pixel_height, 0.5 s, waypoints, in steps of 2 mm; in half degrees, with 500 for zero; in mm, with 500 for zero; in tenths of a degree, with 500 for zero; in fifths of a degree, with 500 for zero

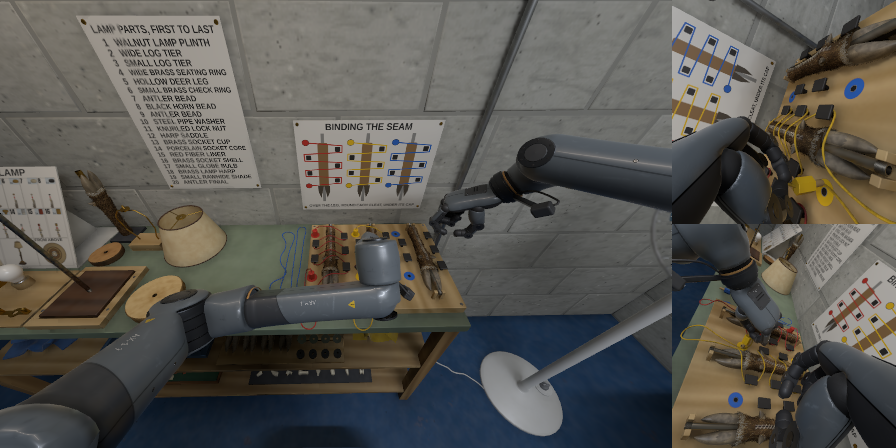R 271 363 396, 0 100 0, -90 0 44, 4, tips 18 32 107, 25 60 109, 6 44 75, -13 40 67. L 70 465 394, -33 91 27, -46 10 -88, 0, tips 16 -40 107, 24 -50 109, 6 -45 63, -14 -43 56. Base. Head 0 40. Camera 1286, 0 64 77, 100 0 0

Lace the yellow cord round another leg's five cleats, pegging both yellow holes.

R448233462500500500501t500500501i501501501m500499501r500500500 L360262409t502493497i499507495m500500500r500500500 B500500500 E497500
